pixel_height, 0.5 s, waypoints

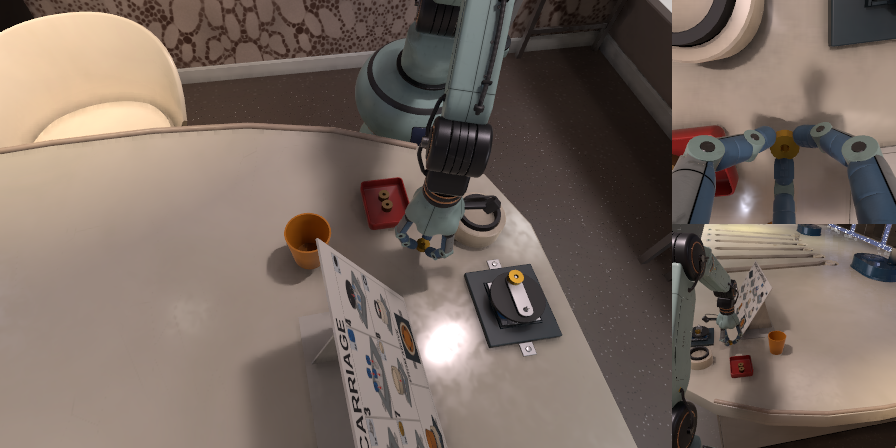R 165 669 387, 0 100 -1, -47 -1 -88, 19, tips 0 -17 146, 16 9 146, -16 9 146. Base. Camera 723, 0 84 54, 100 -1 0

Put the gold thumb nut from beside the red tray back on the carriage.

R466254096500434500485t500510496i488493493m512492493 B500500500
